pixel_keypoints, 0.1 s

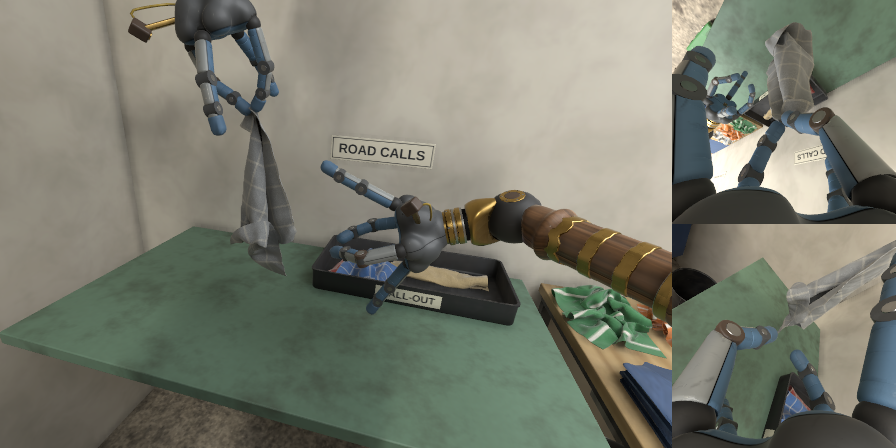R 13 37 609, -93 17 33, 24 -41 88, 32, tips 0 -26 179, 144 0 159, 0 26 179, -146 0 157. L -150 -208 580, 28 82 49, -94 13 31, 0, tips 0 9 177, 116 0 177, 1 -11 176, -115 0 177. Base. Camera 485, 6 -93 -36

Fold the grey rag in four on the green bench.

R564513512497534512503517504t500503500i502500498m500496499r501500501 L382206501409322499417319502t500492495i500500500m500510494r500500500 B500500500
